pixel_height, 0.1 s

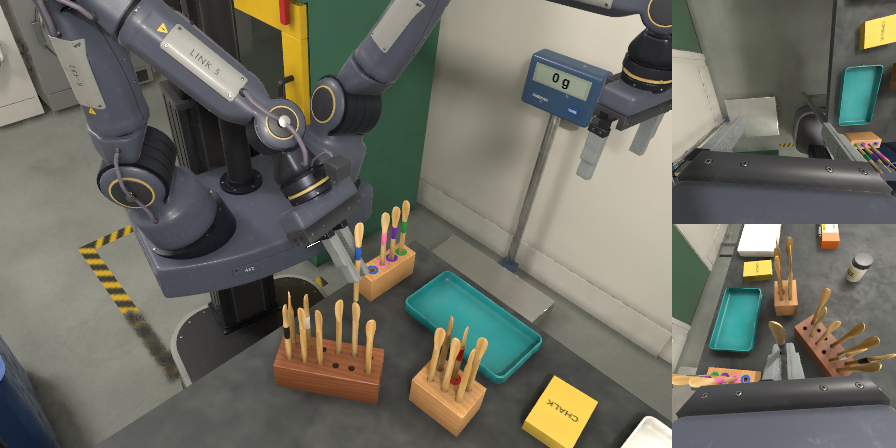R 28 529 503, 48 76 -43, -66 -1 -75, 7. L 408 433 640, 0 100 0, -85 0 -52, 110. Camera 666, 0 66 75, 100 0 0

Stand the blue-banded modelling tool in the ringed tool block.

R363265138500469500493 L612157233500500500500
